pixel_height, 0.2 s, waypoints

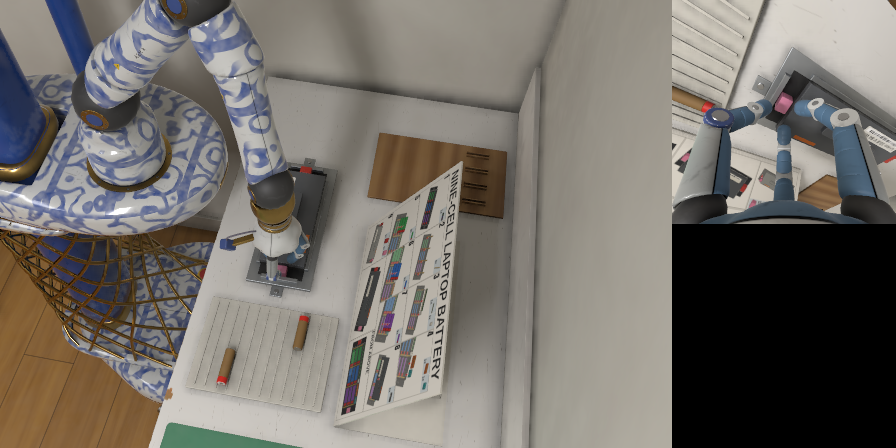R -87 1155 640, 0 100 1, 17 -1 99, 30, tips 0 -24 147, 20 11 146, -19 11 147. Base. Camera 1213, 2 85 53, 100 -2 0

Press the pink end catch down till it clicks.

R277252088500500500514t500495500i506504500m493504500 B500500500
